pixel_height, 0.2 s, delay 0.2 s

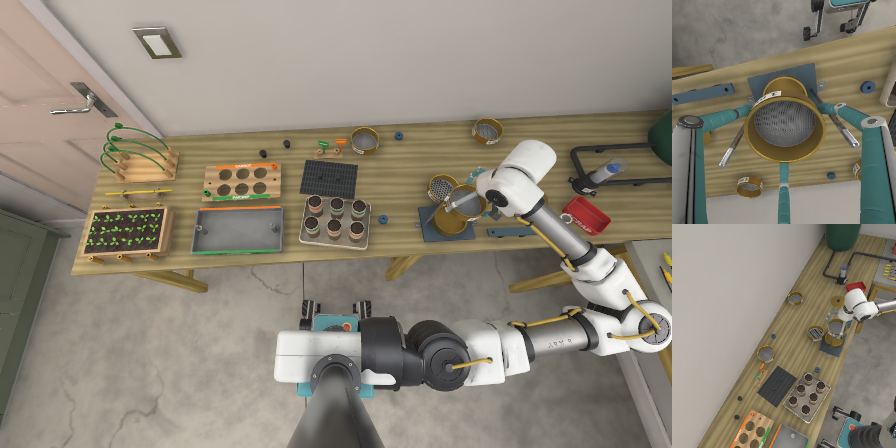R 400 776 370, 4 98 17, -78 -8 62, 109, tips 0 -59 199, 53 31 200, -54 31 200. Base. Camera 960, -1 93 36, 100 1 0

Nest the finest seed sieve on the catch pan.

R454214087500500500485t500513500i479490499m519490499 B500500500
